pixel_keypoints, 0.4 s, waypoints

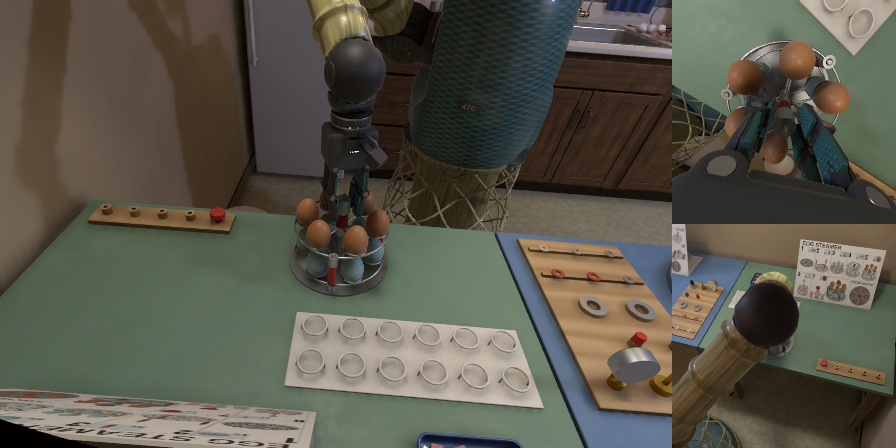R 14 -38 696, -6 78 62, -96 13 -26, 33. Base. Camera 541, 6 -78 -62

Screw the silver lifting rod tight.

R512378500515466496498470504 B500500500
